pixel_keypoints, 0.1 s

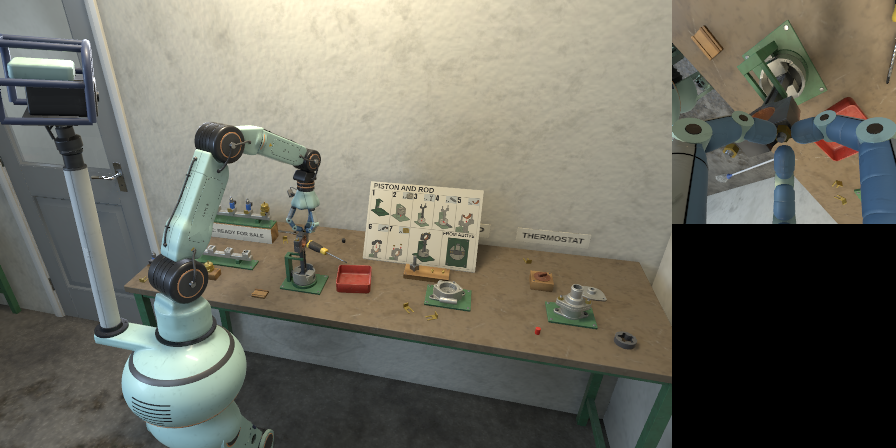R -107 25 1599, -4 94 34, 98 -3 18, 16, tips 0 -16 132, 14 7 132, -14 8 133. Base. Camera 996, -3 -87 -49

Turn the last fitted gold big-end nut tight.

R469460500462509499474509501t500501500i500500500m500500499 B500500500
